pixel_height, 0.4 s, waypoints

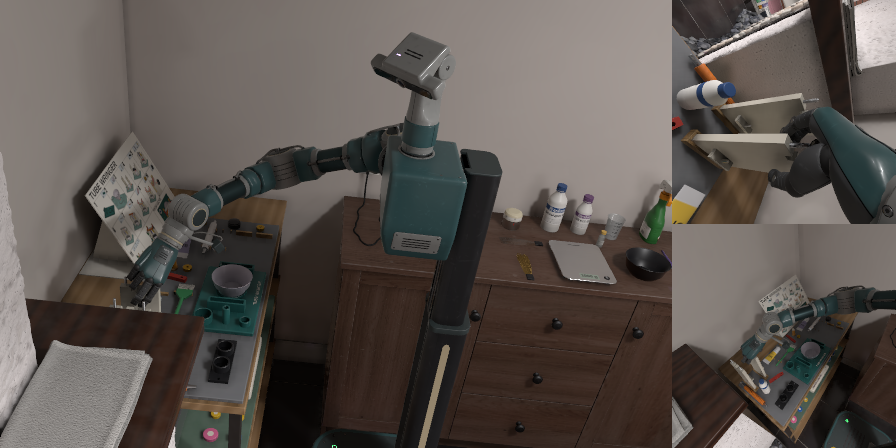R -350 1002 1242, -52 86 1, -3 0 -100, 33, tips 15 23 125, 24 70 125, 6 70 125, -10 41 66, -21 40 59. Base. Camera 1194, 5 52 85, 99 -10 0

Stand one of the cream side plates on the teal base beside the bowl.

R141294192500500500487t500507500i500495500m500495500r500500500l499500499
